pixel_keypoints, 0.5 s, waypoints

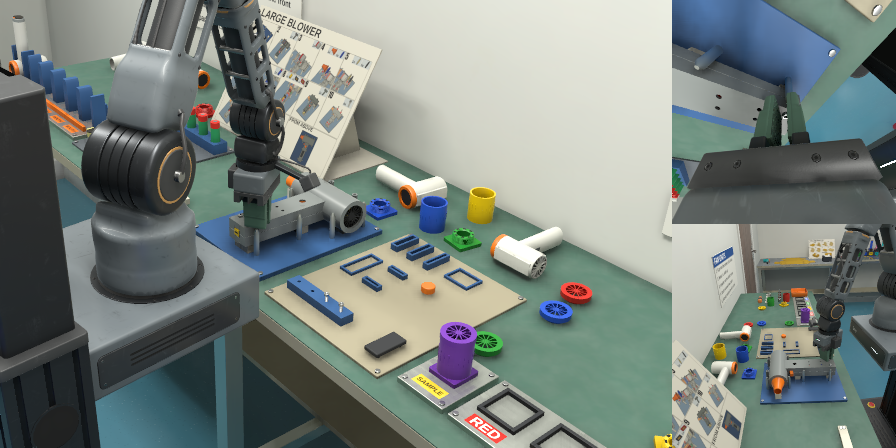R -137 -10 1501, -4 88 48, -24 46 -86, 11. Base. Camera 787, 4 -88 -48

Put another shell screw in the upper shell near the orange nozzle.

R421388497424475498417489495 B500500500
